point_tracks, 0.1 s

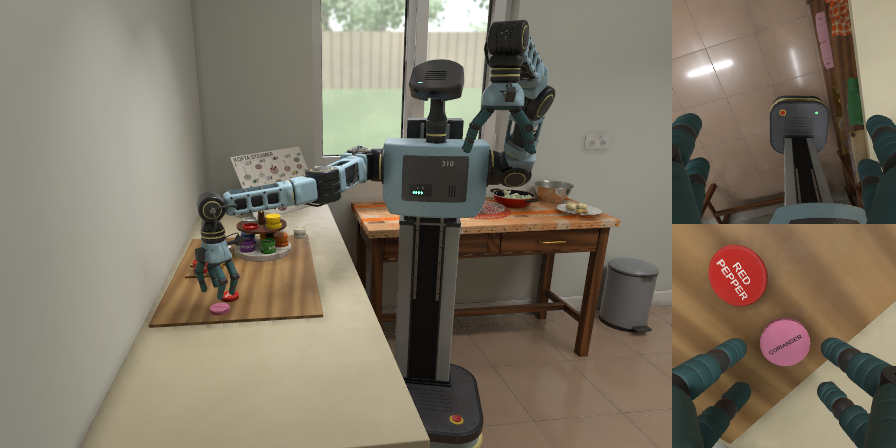R -308 168 1249, 0 95 30, 77 19 -61, 51, tips 19 -34 131, 19 34 131, -19 34 131, -19 -34 131. L 353 -169 1046, 1 95 30, -99 -4 16, 112, tips 19 66 131, 19 -66 131, -19 -66 131, -19 66 131. Base. Camera 605, 0 -95 -30
0: (213.0, 244.1, 1.213)
1: (208.4, 283.8, 1.271)
2: (225.3, 291.3, 1.227)
3: (0.019, -0.034, 0.131)
4: (0.019, 0.034, 0.131)
5: (-0.019, 0.034, 0.131)
6: (-0.019, -0.034, 0.131)
10: (502.6, 88.2, 1.010)
11: (466.1, 144.8, 1.056)
12: (528.9, 145.9, 1.035)
13: (0.019, 0.066, 0.131)
14: (0.019, -0.066, 0.131)
15: (-0.019, -0.066, 0.131)
16: (-0.019, 0.066, 0.131)
base: (0.000, 0.000, 0.000)

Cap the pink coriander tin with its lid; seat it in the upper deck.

0: (213.9, 256.7, 1.224)
1: (209.3, 295.5, 1.281)
2: (225.9, 303.3, 1.237)
10: (502.5, 88.1, 1.010)
11: (466.0, 144.8, 1.056)
12: (528.8, 145.8, 1.035)
